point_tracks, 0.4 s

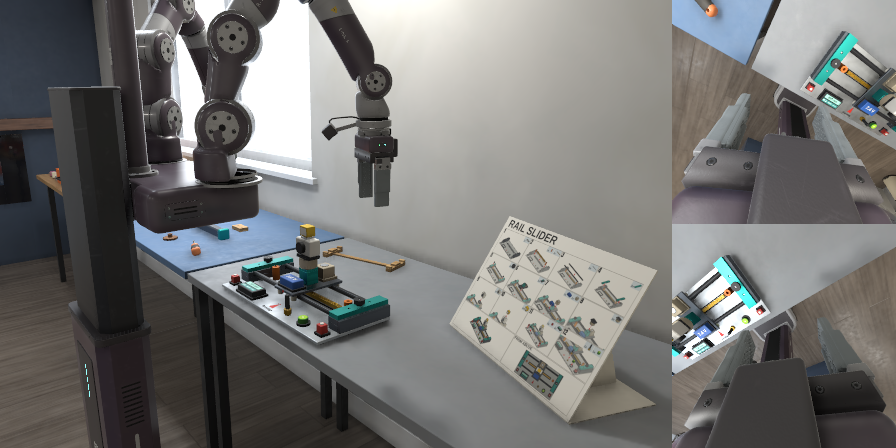R 75 -57 1082, 2 97 26, 29 24 -93, 80. L -349 -183 1620, 1 97 24, 85 12 -52, 80. Base. Camera 567, -1 -97 -24
0: (372.5, 135.0, 1.051)
1: (364.0, 190.2, 1.128)
2: (381.4, 199.9, 1.035)
10: (217.2, 122.2, 1.591)
11: (232.1, 163.5, 1.594)
12: (207.7, 161.4, 1.646)
base: (0.000, 0.000, 0.000)

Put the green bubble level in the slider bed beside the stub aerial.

0: (375.9, 132.8, 1.046)
1: (366.9, 188.6, 1.123)
2: (385.1, 197.8, 1.030)
10: (217.3, 122.2, 1.591)
11: (232.2, 163.5, 1.594)
12: (207.8, 161.4, 1.646)
